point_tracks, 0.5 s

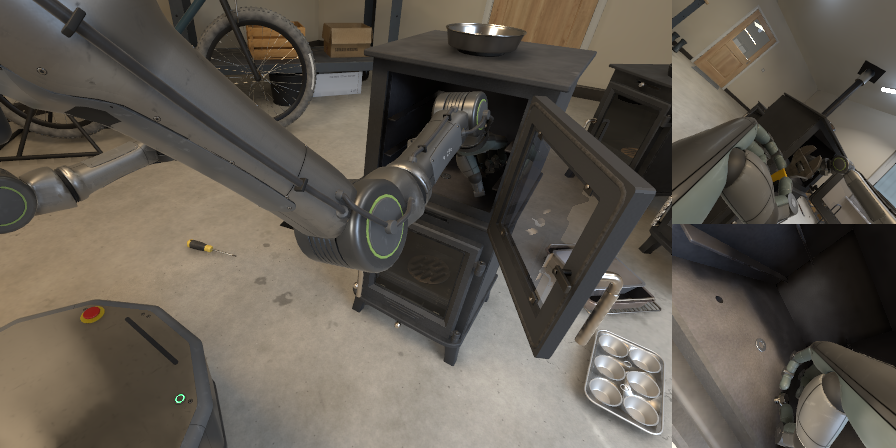R 319 -75 807, 37 81 46, 39 -59 71, 8, tips 14 37 128, 27 73 130, 7 52 82, -12 49 74, -26 49 66. L -159 -193 800, 81 37 -46, -58 60 -55, 4, tips 21 -38 129, 22 -67 130, 8 -53 74, -12 -52 66, -26 -50 60. Camera 921, 3 -81 -59
0: (468.1, 139.8, 0.752)
1: (478.2, 192.5, 0.798)
2: (479.6, 186.0, 0.817)
3: (0.014, 0.037, 0.128)
4: (0.027, 0.073, 0.130)
5: (0.007, 0.052, 0.082)
6: (-0.012, 0.049, 0.074)
7: (-0.026, 0.049, 0.066)
10: (226.0, 122.0, 0.855)
11: (258.9, 137.9, 0.793)
12: (266.5, 132.7, 0.806)
13: (0.021, -0.038, 0.129)
14: (0.022, -0.067, 0.130)
15: (0.008, -0.053, 0.074)
16: (-0.012, -0.052, 0.066)
17: (-0.026, -0.050, 0.060)

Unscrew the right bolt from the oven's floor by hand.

0: (468.1, 139.5, 0.752)
1: (478.4, 191.2, 0.800)
2: (479.4, 186.5, 0.814)
3: (0.022, 0.047, 0.125)
4: (0.023, 0.063, 0.127)
10: (225.9, 121.9, 0.854)
11: (259.4, 137.3, 0.794)
12: (265.7, 133.0, 0.805)
13: (0.023, -0.062, 0.116)
14: (0.028, -0.044, 0.113)
15: (0.008, -0.053, 0.075)
17: (-0.025, -0.049, 0.061)
